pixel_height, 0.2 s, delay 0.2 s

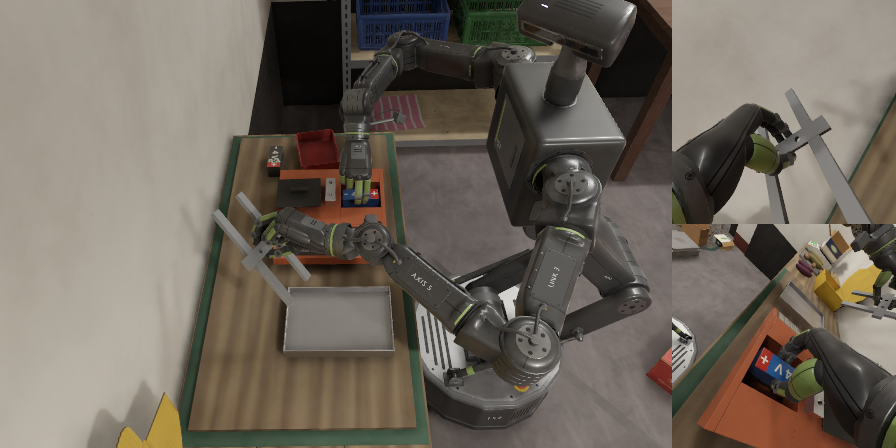R 36 926 925, -6 100 -8, 0 -8 -100, 30, tips 15 24 125, 23 69 125, 6 69 125, -10 43 56, -22 42 51. L -156 767 631, -76 65 -5, 58 65 -49, 19, tips 15 -30 124, 24 -63 125, 6 -63 125, -10 -43 56, -22 -42 51. Base. Camera 1012, -2 75 66, 100 3 0

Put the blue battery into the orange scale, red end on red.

R360196075501500500485t501524493i500489497m499488496r500499501l500500500 L265244245500500500485t502481494i498508498m499510496r500500500l501500501 B500500500
